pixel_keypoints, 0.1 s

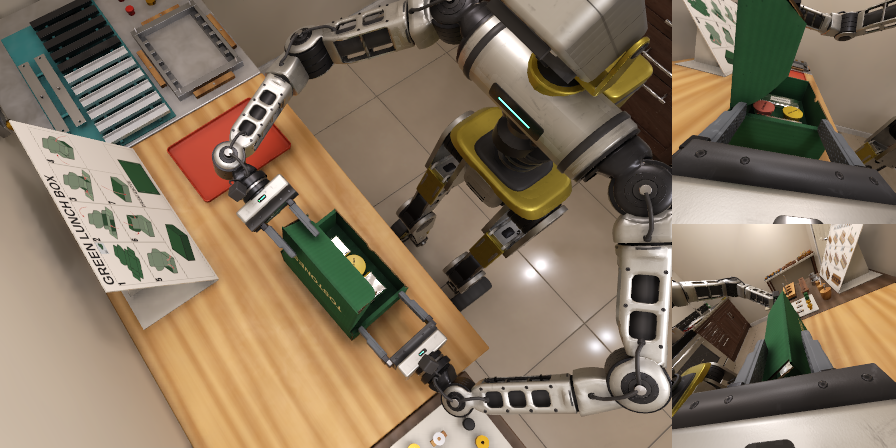R -64 33 876, 67 74 -7, -74 67 0, 48. L 99 185 950, -64 -66 38, 76 -60 24, 100. Base. Camera 1038, 0 -36 -93

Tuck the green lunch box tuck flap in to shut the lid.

R428452508481506511456537506 L589700510568607511526662512 B500500500
